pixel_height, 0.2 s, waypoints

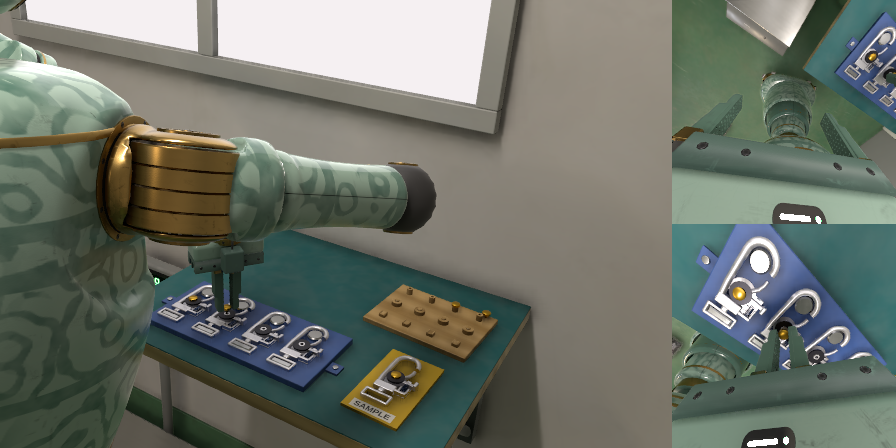R -145 582 921, 0 100 0, 90 0 43, 14. L -416 430 900, 0 100 0, 98 0 -20, 110. Camera 629, 2 42 91, 100 -6 0

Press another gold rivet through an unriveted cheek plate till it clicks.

R226301046500500500493 L042213199
